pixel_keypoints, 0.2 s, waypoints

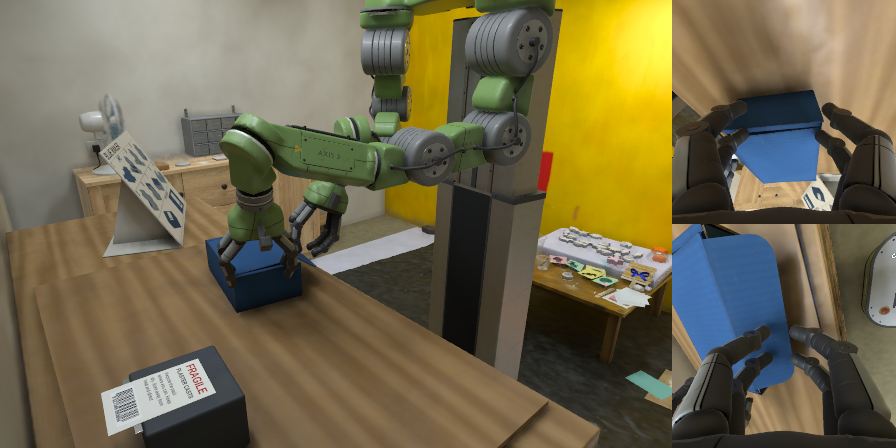R -62 47 942, -38 91 18, 86 28 42, 21, tips 18 -22 150, 18 14 147, -18 15 147, -18 -22 150. L -143 85 796, -7 81 58, -95 13 -29, 83, tips 18 50 147, 18 -49 146, -18 -51 146, -18 47 146. Base. Camera 442, -2 -94 -34

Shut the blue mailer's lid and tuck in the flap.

R489431485462505488476511485t500507497i500500500m500500500r500496500 L423497513395583508452568511t500500500i500500500m500497501r500501501
